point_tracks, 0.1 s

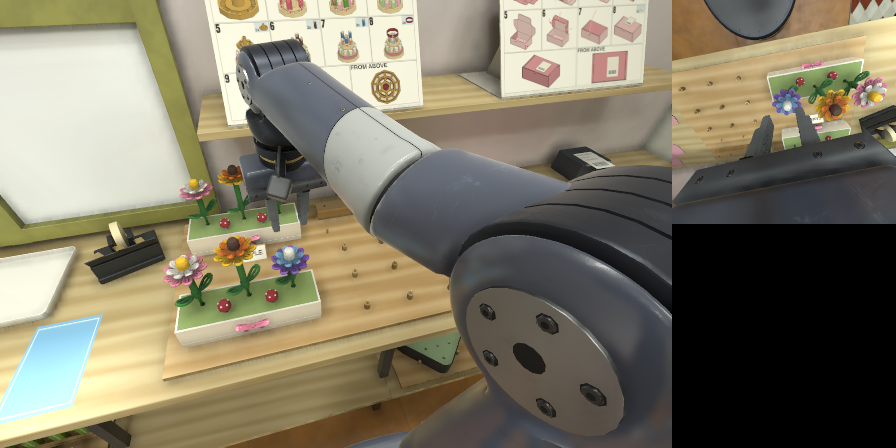R -76 -7 513, -4 68 73, -93 24 -28, 34. Base. Head -14 41. Camera 634, 0 -75 -66
0: (282.2, 156.2, 0.425)
1: (303.9, 214.6, 0.520)
2: (271.4, 222.5, 0.505)
base: (0.000, 0.000, 0.000)
head: (-0.247, 0.719)

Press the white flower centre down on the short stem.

done
